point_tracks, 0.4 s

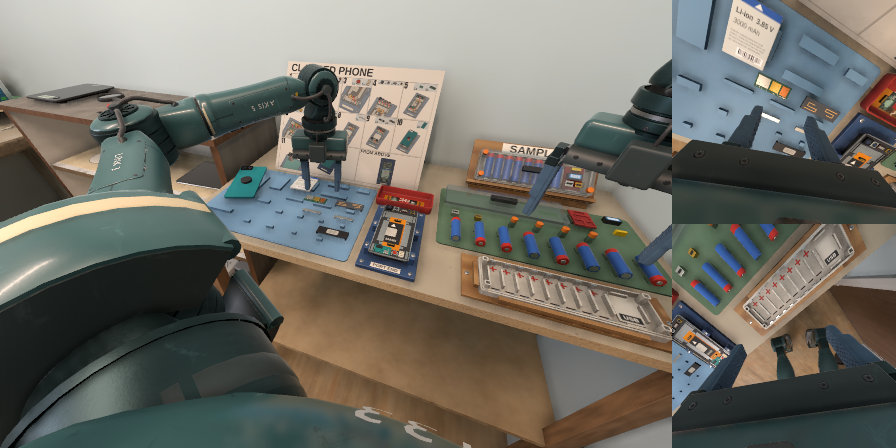R 309 3 321, 0 77 64, 67 48 -57, 110. L -32 -92 604, 1 77 64, 99 6 -9, 58. Base. Head 48 40. Camera 384, 0 -77 -64
0: (663.7, 128.3, 0.244)
1: (527.4, 202.4, 0.358)
2: (656.8, 254.0, 0.284)
10: (318.9, 132.6, 0.527)
11: (338.0, 184.5, 0.601)
12: (304.9, 182.8, 0.608)
base: (0.000, 0.000, 0.000)
head: (0.839, 0.699)

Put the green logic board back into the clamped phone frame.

0: (663.6, 128.3, 0.244)
1: (527.3, 202.5, 0.358)
2: (656.7, 254.0, 0.284)
10: (311.0, 138.6, 0.563)
11: (329.1, 188.7, 0.631)
12: (299.9, 183.3, 0.651)
